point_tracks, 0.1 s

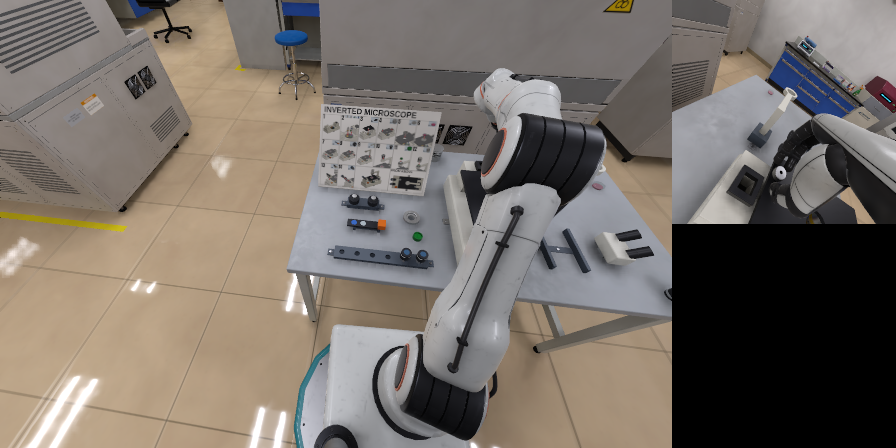R 545 -178 811, 4 60 80, 99 7 -11, 30, tips 21 39 176, 35 91 179, 8 89 178, -15 59 82, -31 58 75. Base. Camera 1435, 0 -60 -80
0: (520.8, 137.0, 0.715)
1: (492.3, 168.6, 0.814)
2: (508.5, 169.3, 0.808)
3: (0.021, 0.039, 0.176)
4: (0.035, 0.091, 0.179)
5: (0.008, 0.089, 0.178)
6: (-0.015, 0.059, 0.082)
7: (-0.031, 0.058, 0.075)
base: (0.000, 0.000, 0.000)

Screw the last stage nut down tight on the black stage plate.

0: (520.9, 136.9, 0.714)
1: (491.6, 168.4, 0.814)
2: (509.5, 169.2, 0.807)
3: (0.021, 0.038, 0.176)
4: (0.034, 0.094, 0.178)
5: (0.008, 0.095, 0.177)
6: (-0.015, 0.058, 0.090)
7: (-0.031, 0.056, 0.081)
